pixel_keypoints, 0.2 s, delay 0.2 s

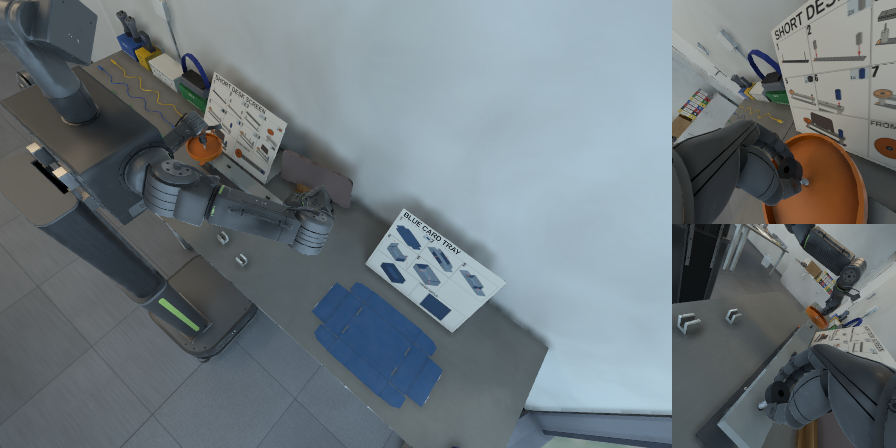R -162 -41 1234, -13 47 88, -84 -53 16, 23, tips 13 20 104, 20 54 106, 5 55 105, -9 36 47, -18 35 43. L -543 -347 1349, -11 48 87, 44 81 -39, 21, tips 12 -20 104, 20 -54 105, 6 -55 105, -8 -36 47, -19 -35 43. Base. Camera 1251, 12 -47 -87

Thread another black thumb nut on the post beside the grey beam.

R457456502460485503453480501t501516496i499492498m500494497r500500500l501499501 L360340501368375503366369499t504474491i498513495m499512495r500499499l500500500
